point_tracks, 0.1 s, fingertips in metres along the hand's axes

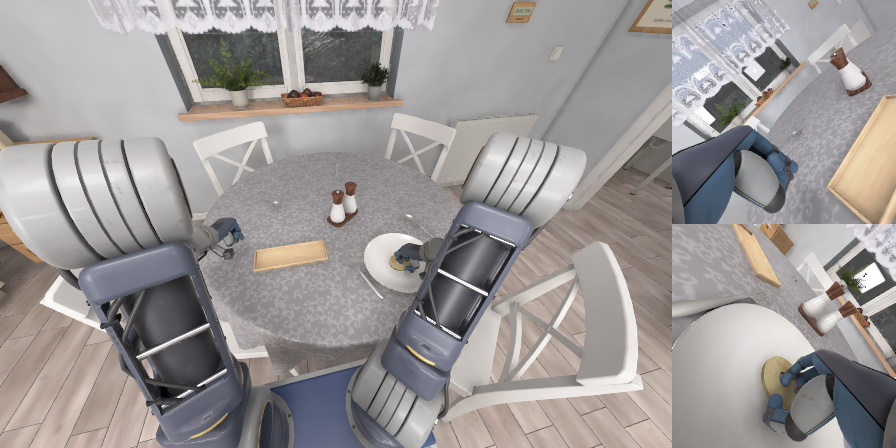R 229 141 756, -2 70 71, -60 -58 55, 8, tips 15 24 90, 15 53 92, 5 38 54, -8 36 48. L -291 41 682, 16 45 88, -7 89 -44, 0, tips 18 -37 67, 15 -39 104, 5 -37 63, -8 -34 55. Camera 631, 0 -72 -69
0: (412.3, 241.9, 0.671)
1: (406.1, 267.6, 0.748)
2: (399.6, 261.9, 0.764)
3 thumb: (0.015, 0.024, 0.090)
4 index: (0.015, 0.053, 0.092)
5 middle: (0.005, 0.038, 0.054)
6 ring: (-0.008, 0.036, 0.048)
10: (214.5, 218.0, 0.577)
11: (238.7, 239.5, 0.678)
12: (240.4, 233.5, 0.687)
13 thumb: (0.018, -0.037, 0.067)
14 index: (0.015, -0.039, 0.104)
15 middle: (0.005, -0.037, 0.063)
16 ring: (-0.008, -0.034, 0.055)

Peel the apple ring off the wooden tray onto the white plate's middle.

0: (412.1, 241.7, 0.670)
1: (406.1, 267.6, 0.747)
2: (399.2, 261.6, 0.763)
3 thumb: (0.015, 0.022, 0.090)
4 index: (0.015, 0.055, 0.092)
10: (214.4, 218.1, 0.577)
11: (238.6, 239.6, 0.678)
12: (240.3, 233.5, 0.687)
13 thumb: (0.019, -0.038, 0.067)
14 index: (0.014, -0.040, 0.105)
